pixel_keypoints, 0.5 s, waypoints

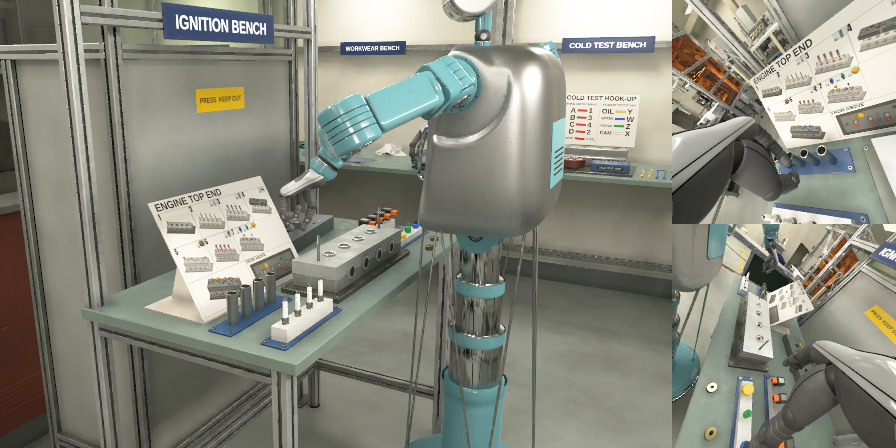R 305 -218 2001, 0 97 24, -89 11 -44, 96, tips 15 -12 123, 24 105 124, 6 106 125. L -90 5 1436, 0 97 25, 100 -2 8, 3, tips 16 -33 123, 16 -59 124, 6 -43 73. Base. Camera 572, 0 -97 -25

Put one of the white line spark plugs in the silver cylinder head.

R600352505612406507585410503t500500500 L482485496488559497474561494t500506501i499493501m500500502 B500500500
